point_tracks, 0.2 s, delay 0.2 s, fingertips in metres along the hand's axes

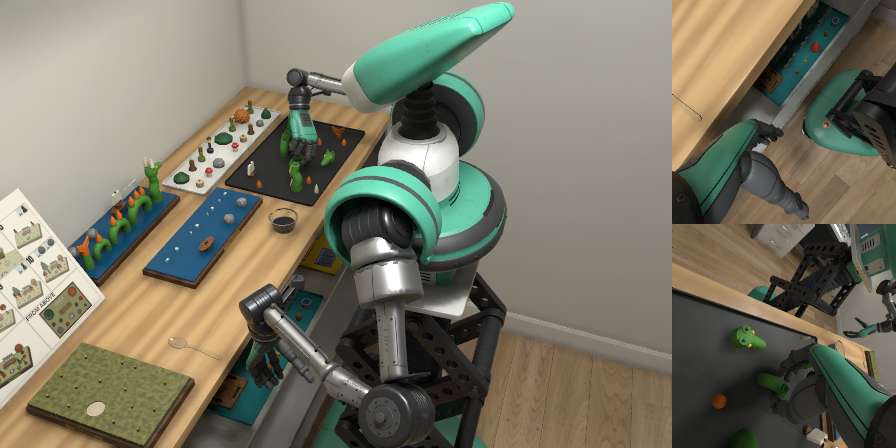R -109 -192 1857, -36 73 58, 51 68 -53, 30, tips 15 24 124, 24 69 126, 7 69 125, -10 40 66, -21 39 60. L -88 312 1321, 53 81 25, 61 -16 -78, 96, tips 15 12 123, 21 -106 124, 4 -106 125, -13 -107 122, -28 -104 102. Base. Camera 1035, 1 -79 -62
0: (311.4, 121.7, 1.788)
1: (293.0, 150.6, 1.870)
2: (301.3, 161.4, 1.844)
3 thumb: (0.015, 0.024, 0.124)
4 index: (0.024, 0.069, 0.126)
5 middle: (0.007, 0.069, 0.125)
6 ring: (-0.010, 0.040, 0.066)
7 little: (-0.021, 0.039, 0.060)
10: (258.8, 330.8, 1.291)
11: (308.1, 376.6, 1.276)
12: (276.4, 375.4, 1.366)
13 thumb: (0.015, 0.012, 0.123)
14 index: (0.021, -0.106, 0.124)
15 middle: (0.004, -0.106, 0.125)
16 ring: (-0.013, -0.107, 0.122)
17 little: (-0.028, -0.104, 0.102)
base: (0.000, 0.000, 0.000)

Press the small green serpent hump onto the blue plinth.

0: (311.4, 121.6, 1.787)
1: (294.2, 152.1, 1.866)
2: (300.1, 159.6, 1.848)
3 thumb: (0.015, 0.031, 0.124)
4 index: (0.024, 0.060, 0.126)
5 middle: (0.007, 0.060, 0.125)
